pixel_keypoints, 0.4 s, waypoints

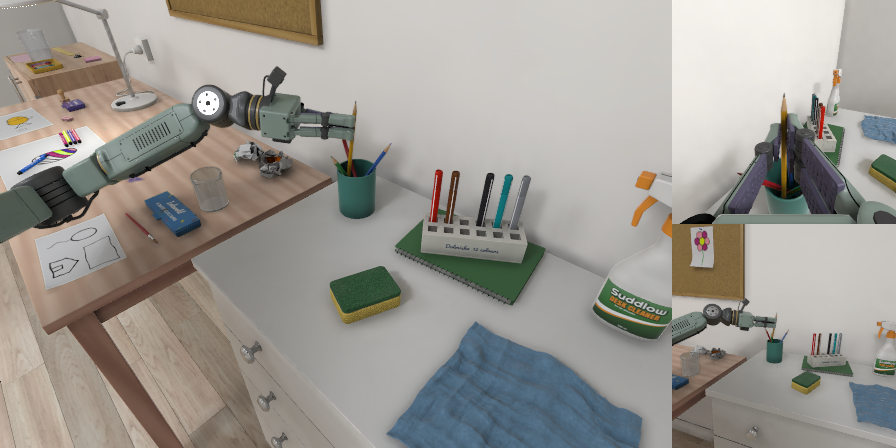R 18 -180 695, 98 16 -9, -17 64 -75, 7. Camera 461, -5 -79 -61

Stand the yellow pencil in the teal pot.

R446372542508381539505389546
